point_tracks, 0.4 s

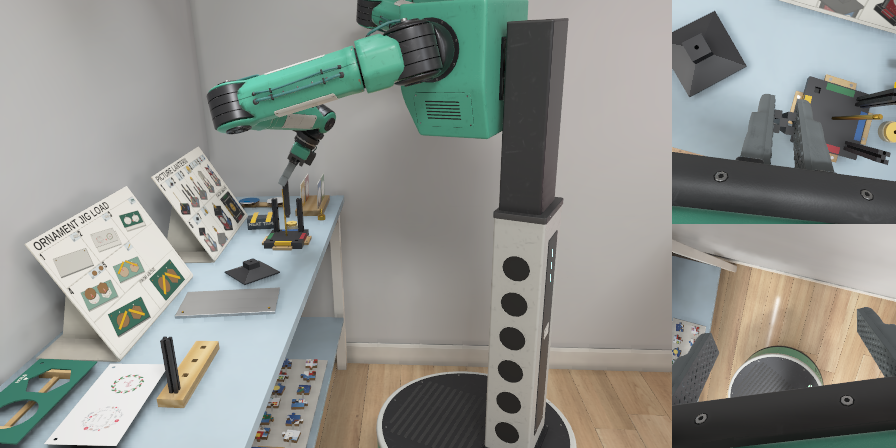R 464 -513 1912, -10 78 62, 96 -8 26, 110. L -151 -126 1615, -50 82 28, 0 -33 95, 15. Base. Camera 637, -5 -94 -33
0: (480.8, 37.2, 1.838)
1: (454.2, 72.2, 1.895)
2: (488.6, 71.7, 1.929)
10: (302.8, 143.3, 1.582)
11: (283.0, 177.7, 1.632)
12: (281.9, 180.8, 1.599)
base: (0.000, 0.000, 0.000)

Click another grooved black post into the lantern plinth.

0: (480.9, 37.3, 1.838)
1: (454.3, 72.3, 1.896)
2: (488.7, 71.8, 1.930)
10: (310.2, 159.4, 1.648)
11: (291.7, 191.8, 1.700)
12: (290.4, 193.7, 1.680)
